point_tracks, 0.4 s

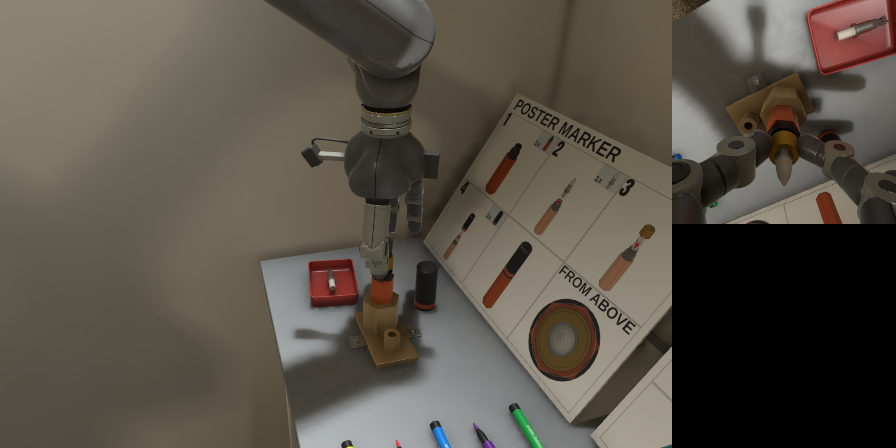R 62 41 711, 2 87 50, 26 -49 83, 17, tips 0 -21 175, 30 102 172, 0 19 177, -30 98 175. Camera 519, -2 -87 -50
0: (383.4, 171.3, 0.652)
1: (378.3, 260.9, 0.696)
2: (383.6, 246.0, 0.727)
3: (0.000, -0.021, 0.175)
4: (0.030, 0.102, 0.172)
5: (0.000, 0.019, 0.177)
6: (-0.030, 0.098, 0.175)

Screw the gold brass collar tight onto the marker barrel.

0: (384.2, 172.0, 0.651)
1: (374.4, 256.1, 0.707)
2: (389.2, 252.1, 0.714)
3: (0.000, 0.000, 0.166)
4: (0.030, 0.095, 0.176)
5: (0.000, -0.015, 0.160)
6: (-0.030, 0.095, 0.177)
